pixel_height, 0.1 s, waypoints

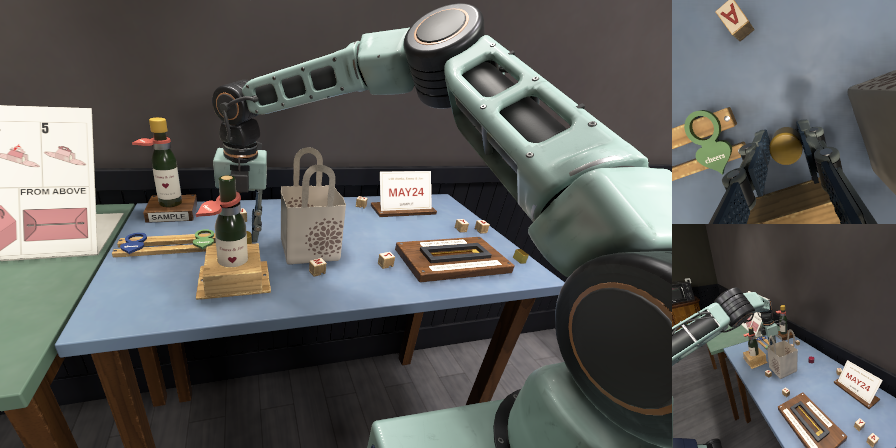R -173 382 664, -4 99 12, 99 2 15, 33. Camera 424, 4 46 89, 100 -8 0

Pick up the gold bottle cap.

R243224058500501500491
